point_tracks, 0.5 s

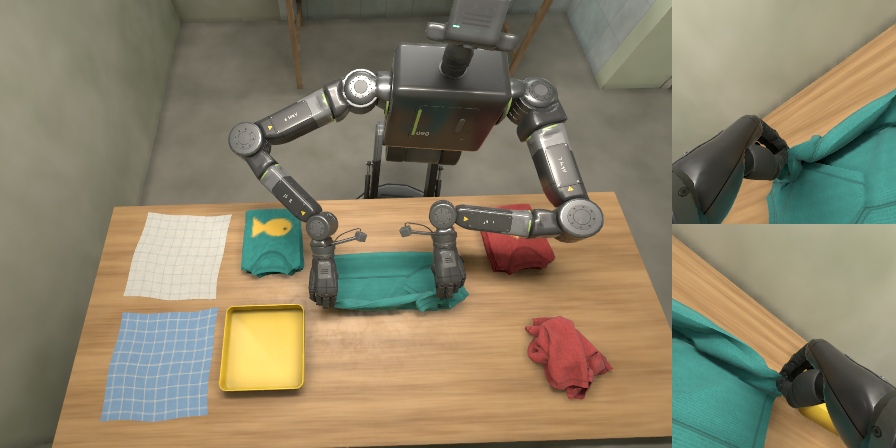R -14 213 1020, 2 68 73, 3 73 -68, 0, tips 16 46 121, 16 59 126, 3 52 123, -12 50 122, -27 51 110. L 285 184 1009, 5 68 73, -13 -72 68, 0, tips 14 -54 119, 18 -60 127, 3 -55 125, -12 -49 122, -27 -51 109. Base. Camera 1074, -1 -42 -91
0: (328.6, 274.0, 0.932)
1: (329.9, 295.3, 1.027)
2: (330.1, 301.5, 1.014)
3: (0.016, 0.046, 0.121)
4: (0.016, 0.059, 0.126)
5: (0.003, 0.052, 0.123)
6: (-0.012, 0.050, 0.122)
7: (-0.027, 0.051, 0.110)
10: (444.4, 263.3, 0.921)
11: (435.8, 285.9, 1.016)
12: (438.1, 292.0, 1.003)
13: (0.014, -0.054, 0.119)
14: (0.018, -0.060, 0.127)
15: (0.003, -0.055, 0.125)
16: (-0.012, -0.049, 0.122)
17: (-0.027, -0.051, 0.109)
base: (0.000, 0.000, 0.000)

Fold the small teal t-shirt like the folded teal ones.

0: (329.0, 271.3, 0.954)
1: (330.3, 295.3, 1.043)
2: (330.4, 301.1, 1.028)
3: (0.019, 0.069, 0.108)
4: (0.020, 0.036, 0.117)
5: (0.004, 0.046, 0.120)
10: (437.4, 256.6, 0.957)
11: (432.3, 281.1, 1.047)
12: (435.4, 286.5, 1.033)
13: (0.019, -0.072, 0.108)
14: (0.020, -0.036, 0.117)
15: (0.005, -0.046, 0.120)
16: (-0.012, -0.050, 0.122)
